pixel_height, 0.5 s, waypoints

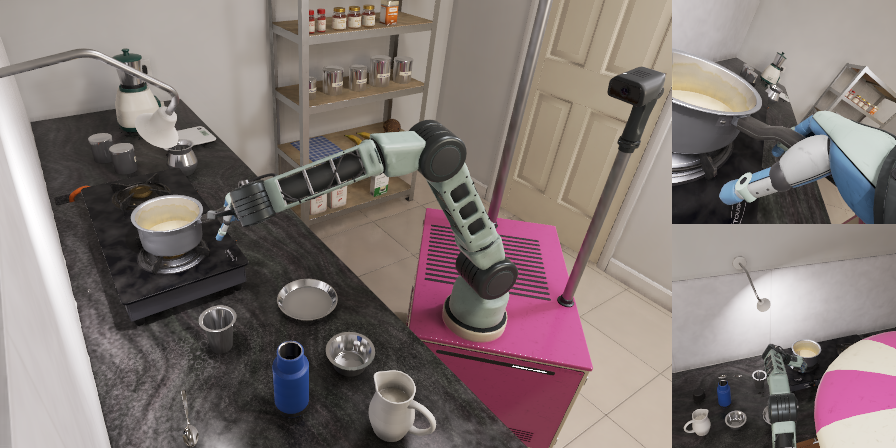R -243 663 990, -26 93 25, -24 -31 92, 48, tips 44 -12 99, 19 50 106, 4 49 99, -11 48 100, -24 51 94. Camera 859, 2 56 83, 100 -3 0

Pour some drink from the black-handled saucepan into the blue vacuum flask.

R229220195500500500475t500500500i497473484m501476477r504474479l510477489
